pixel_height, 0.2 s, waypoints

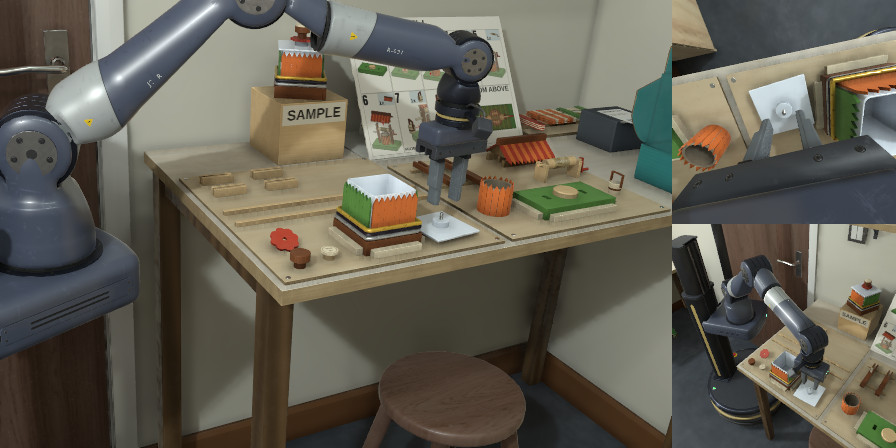R 208 444 1194, -1 100 0, -81 -1 -58, 36. Base. Camera 507, 3 39 92, 100 -7 0

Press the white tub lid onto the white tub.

R443197058500500499500 B501501500
